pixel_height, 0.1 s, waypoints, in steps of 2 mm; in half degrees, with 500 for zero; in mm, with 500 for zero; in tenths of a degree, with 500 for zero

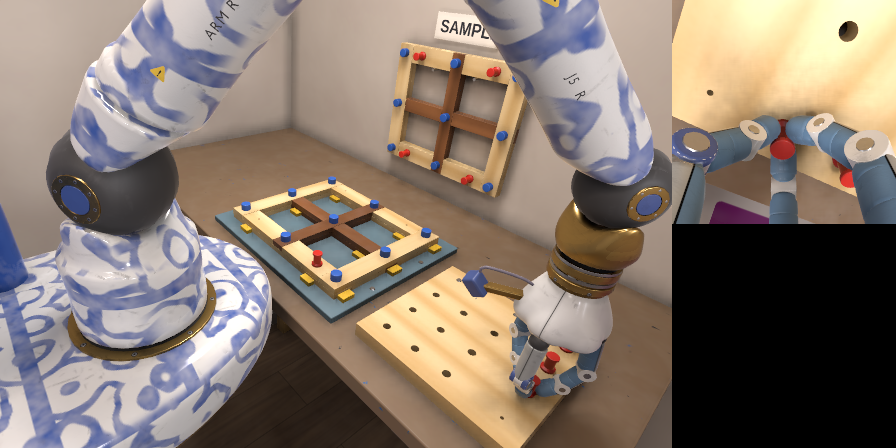R 251 386 318, -1 100 0, 76 0 65, 8, tips 0 -12 146, 9 5 147, -12 7 146. Base. Camera 1276, 3 51 86, 100 -6 0

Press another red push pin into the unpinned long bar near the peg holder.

R530378447499500500492t500510495i489494492m512493493 B500499500
